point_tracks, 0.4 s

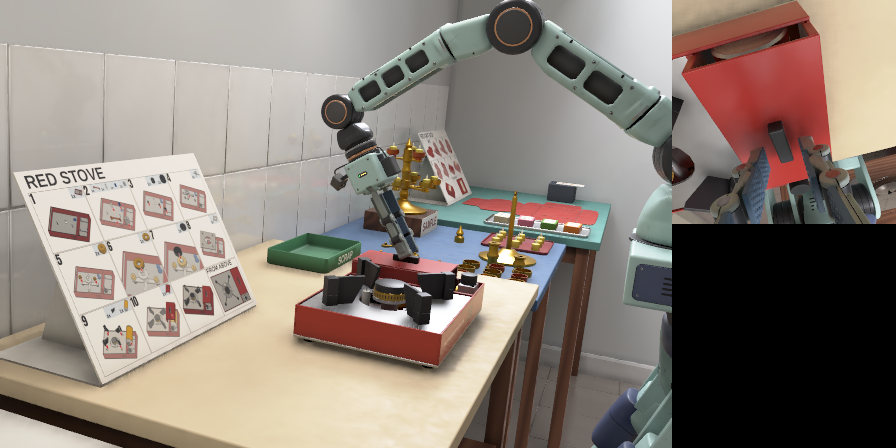R 131 39 1377, 42 91 -2, 37 -15 92, 32. Base. Camera 1236, 8 -98 -19
0: (377.4, 186.5, 1.380)
1: (400.0, 246.2, 1.353)
2: (407.9, 241.3, 1.401)
base: (0.000, 0.000, 0.000)

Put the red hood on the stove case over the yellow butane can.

0: (380.6, 157.0, 1.368)
1: (403.4, 216.7, 1.342)
2: (411.3, 212.7, 1.390)
